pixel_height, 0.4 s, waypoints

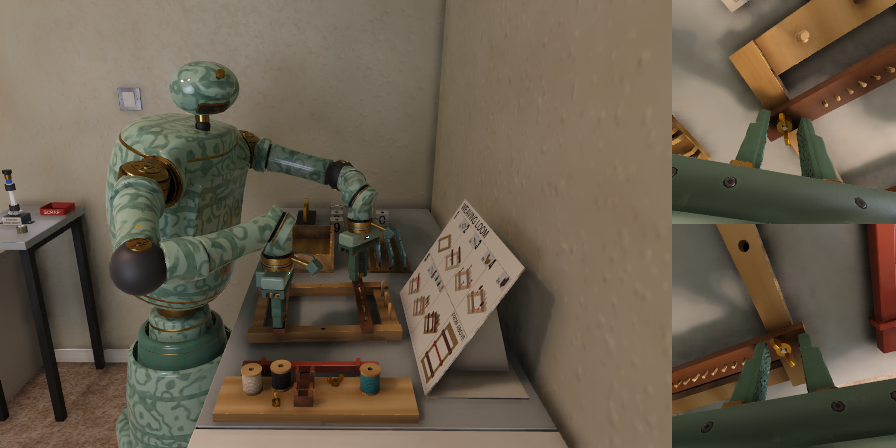R -120 543 962, 0 100 1, -10 1 -100, 30. L 62 543 1190, 0 100 0, -66 0 -75, 29. Base. Camera 602, 0 32 95, 100 -1 0

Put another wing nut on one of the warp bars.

R278312069500501500500 L357269069501499500501 B500500500
